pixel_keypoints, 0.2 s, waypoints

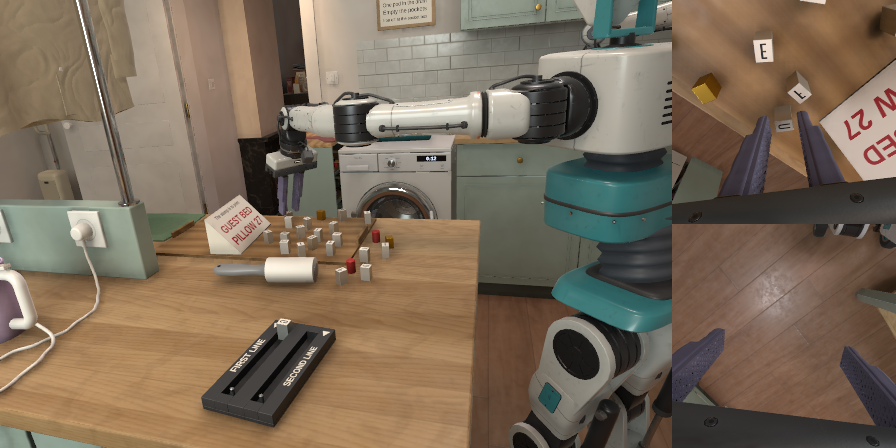R 718 -273 1352, 8 94 34, -89 22 -41, 128. L -128 -45 1281, -11 82 56, -80 26 -54, 30. Base. Camera 433, -8 -94 -34

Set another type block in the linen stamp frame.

L456423503 B500500500
